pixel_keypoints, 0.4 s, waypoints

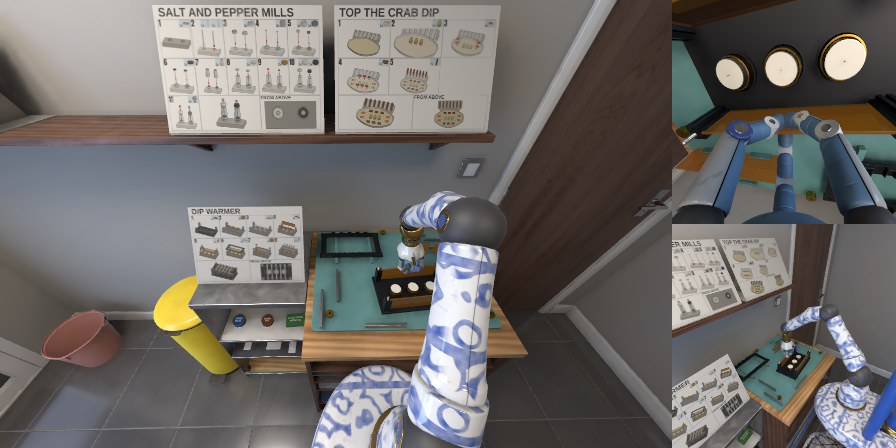R 277 171 845, 17 76 63, -83 -23 51, 0, tips 0 -5 146, 6 2 145, -9 7 145. Base. Camera 755, 0 -76 -65

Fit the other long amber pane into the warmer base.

R573533500576568497567564504t500498500i501501500m499501500 B500500500
